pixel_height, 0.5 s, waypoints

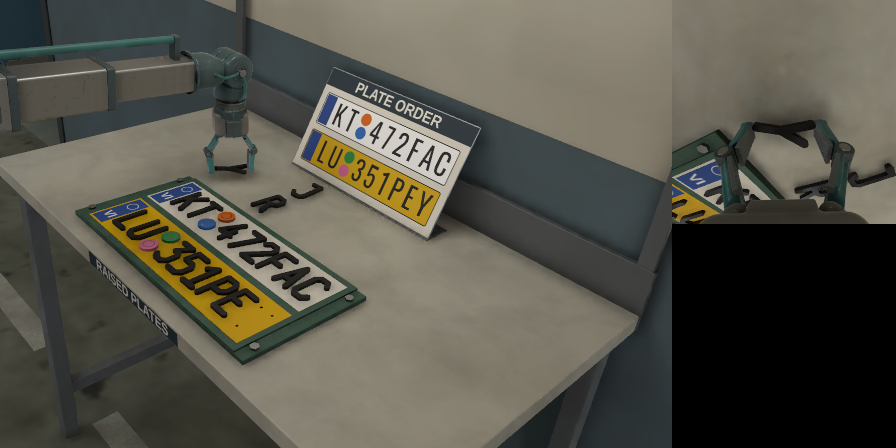R -183 698 1395, 0 100 0, 95 0 30, 75. Camera 710, 4 51 86, 100 -7 0

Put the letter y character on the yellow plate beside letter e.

R233175043500484500490
